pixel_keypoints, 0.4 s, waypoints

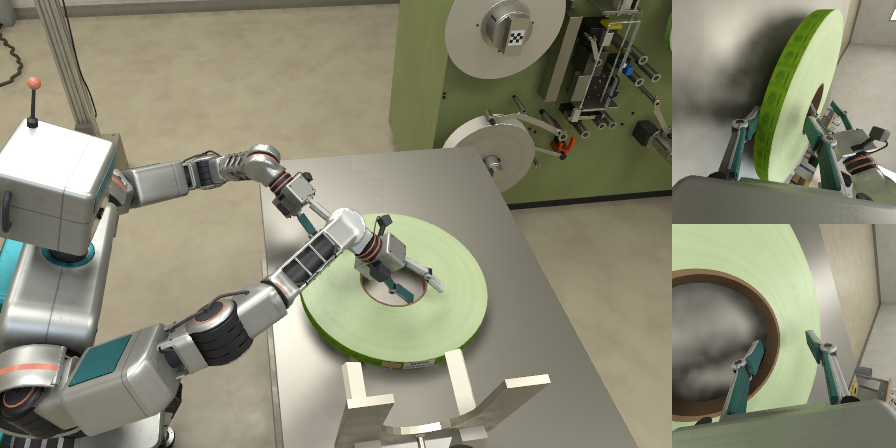R 198 153 1354, 68 55 48, 72 -38 -58, 74. L -4 40 1476, 68 73 3, 46 -39 -80, 74. Camera 2045, 2 -72 -69

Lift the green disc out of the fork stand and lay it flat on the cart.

R550558499569607499601588499 L457461506498503506480524510
